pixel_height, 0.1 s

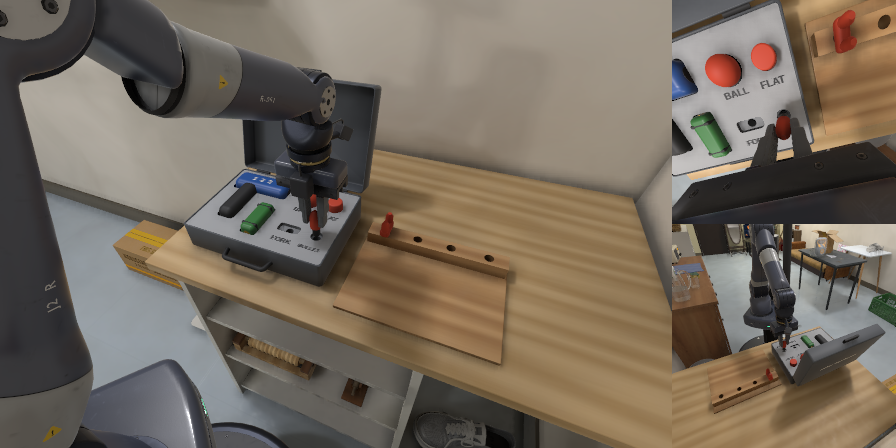R -49 408 464, -1 100 0, 92 1 -39, 20. Camera 517, -2 67 74, 100 3 0

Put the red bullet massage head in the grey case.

R314223093500500500480
